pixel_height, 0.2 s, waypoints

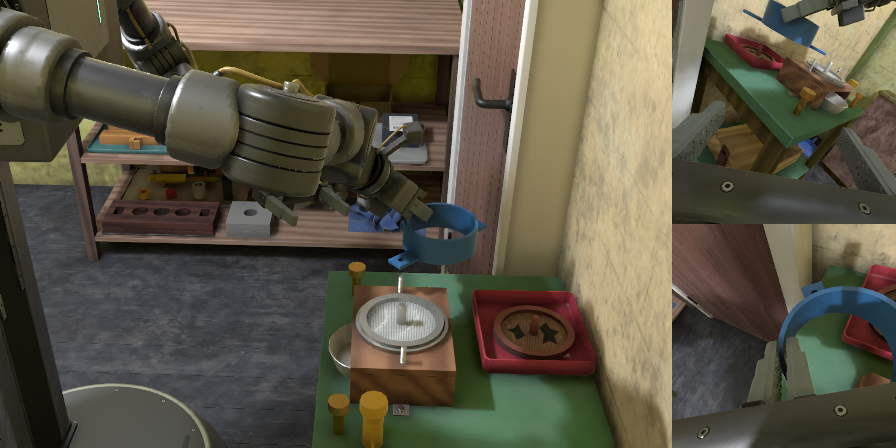R 131 647 1091, 60 69 41, 56 0 -83, 7. L -30 732 1225, 63 9 -77, -74 -22 -64, 110. Camera 793, 0 52 85, 100 0 0

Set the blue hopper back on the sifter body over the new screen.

R409213163500479500493 L317212061
